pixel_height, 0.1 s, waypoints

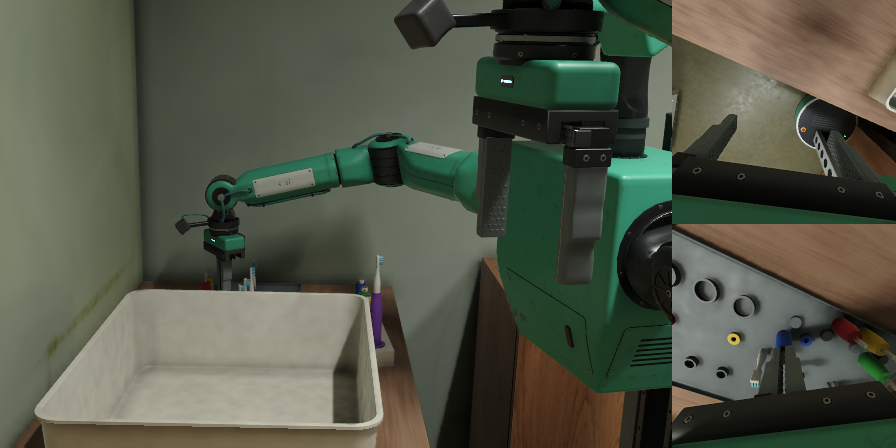R -233 540 1682, 1 100 0, -56 0 83, 4. L 134 132 526, 0 100 0, -23 0 97, 110. Base. Camera 606, 1 23 97, 100 -2 0

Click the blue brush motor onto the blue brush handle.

R223272094500500501496 L528240474500500500500 B500500500
